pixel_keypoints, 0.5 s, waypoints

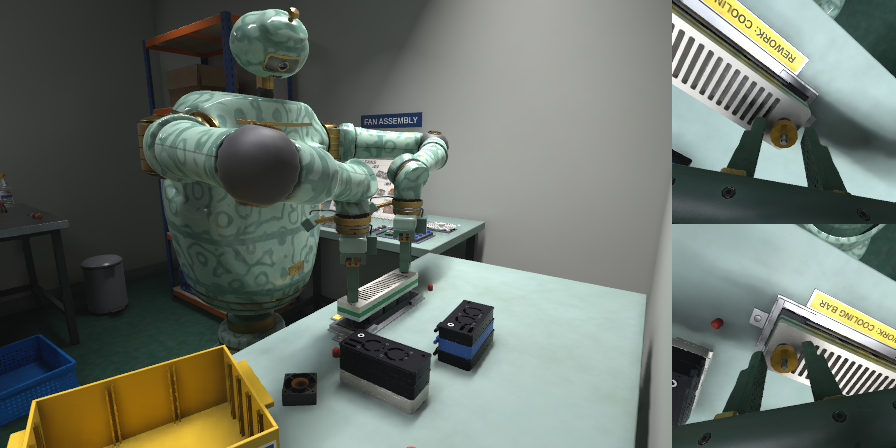R 32 130 745, 1 97 22, 2 -22 97, 37. L 163 93 898, 1 98 21, 27 -21 94, 37. Base. Camera 1179, -1 -98 -22

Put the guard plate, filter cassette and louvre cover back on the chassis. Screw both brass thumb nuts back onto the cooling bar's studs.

R515509500529601522502595477 L569483500557554490579561511 B500500500
